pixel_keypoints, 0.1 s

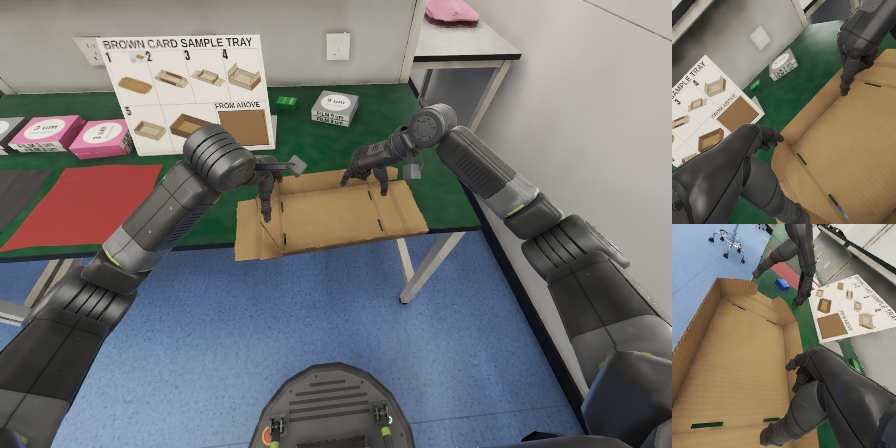R 69 -93 632, -2 51 86, -96 -24 12, 62, tips 15 -6 124, 15 100 125, 6 44 74, -10 40 66, -22 39 60. L -145 -63 569, -1 58 82, -4 81 -58, 96, tips 15 12 123, 21 -105 124, 4 -107 126, -12 -106 122, -28 -104 103. Base. Head -6 46. Camera 529, 2 -57 -82

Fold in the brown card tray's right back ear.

R539380501546443495518429503i500500500m500500500r500500500l500500500 L430394501433487503448430500t500500500i500500500r500500500l500498500 B500500500 E499500
